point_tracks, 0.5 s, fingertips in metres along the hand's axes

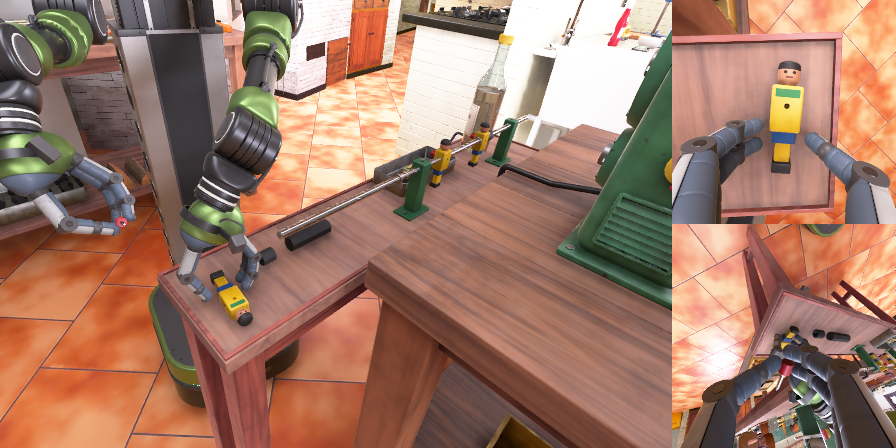R -314 -4 525, 56 65 51, 26 -73 64, 4, tips 0 -11 145, 12 7 145, -12 14 147. L -180 99 599, 1 87 49, -80 30 -52, 45, tips 0 31 145, 12 -31 147, -12 -31 146. Base. Camera 466, 6 -81 -58
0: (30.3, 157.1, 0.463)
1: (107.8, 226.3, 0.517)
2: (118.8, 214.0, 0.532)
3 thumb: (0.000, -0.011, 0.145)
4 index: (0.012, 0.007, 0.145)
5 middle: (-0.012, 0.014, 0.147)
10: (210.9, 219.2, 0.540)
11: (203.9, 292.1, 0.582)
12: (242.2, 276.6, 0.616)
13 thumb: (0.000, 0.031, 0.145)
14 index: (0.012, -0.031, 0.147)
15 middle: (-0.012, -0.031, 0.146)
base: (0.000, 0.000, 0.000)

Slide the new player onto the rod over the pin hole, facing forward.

0: (30.3, 156.8, 0.463)
1: (108.7, 224.9, 0.518)
2: (117.8, 214.8, 0.531)
3 thumb: (0.000, -0.008, 0.144)
4 index: (0.012, 0.008, 0.145)
5 middle: (-0.012, 0.007, 0.145)
10: (212.0, 223.3, 0.541)
11: (204.9, 294.9, 0.586)
12: (243.1, 279.1, 0.619)
